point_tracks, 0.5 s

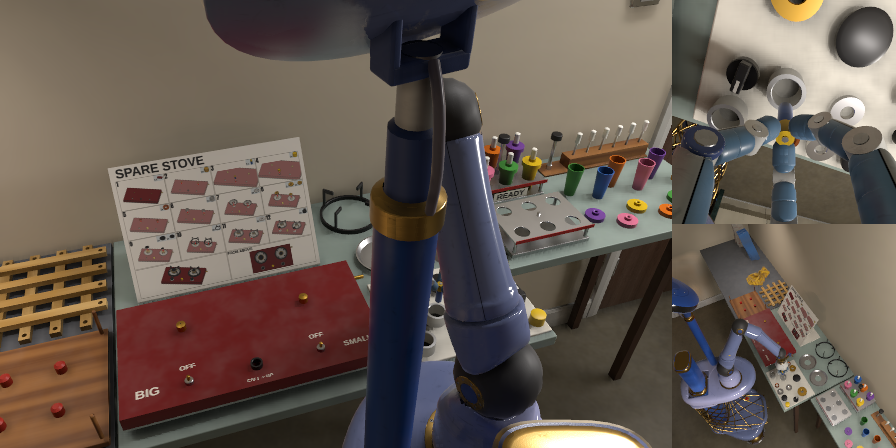R 209 119 1171, 1 78 63, 98 -13 14, 9, tips 0 -12 146, 11 6 146, -11 6 146. Base. Camera 948, -1 -78 -63
0: (446.0, 236.8, 1.095)
1: (432.4, 283.5, 1.169)
2: (446.3, 281.5, 1.173)
3: (0.000, -0.012, 0.146)
4: (0.011, 0.006, 0.146)
5: (-0.011, 0.006, 0.146)
base: (0.000, 0.000, 0.000)

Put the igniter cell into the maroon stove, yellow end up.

0: (373.6, 248.2, 1.037)
1: (366.4, 296.9, 1.109)
2: (376.6, 295.2, 1.113)
3: (0.000, -0.004, 0.142)
4: (0.001, 0.001, 0.140)
5: (-0.001, 0.001, 0.140)
